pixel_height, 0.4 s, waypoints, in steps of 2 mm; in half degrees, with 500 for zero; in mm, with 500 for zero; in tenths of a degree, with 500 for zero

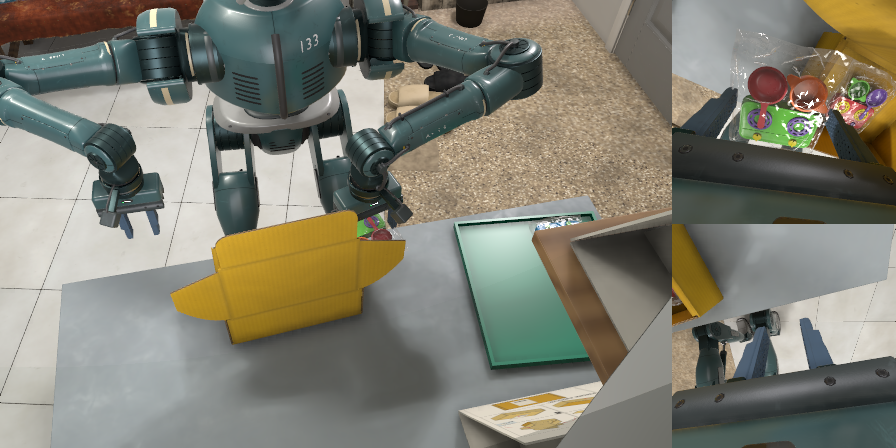R -364 924 718, 0 100 0, -98 0 -18, 37. L 47 935 718, 0 100 1, -90 0 -44, 101. Base. Camera 1824, -1 79 62, 100 1 0

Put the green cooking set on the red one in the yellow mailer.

R141228450500500500500 L284256444499522501493 B500500500
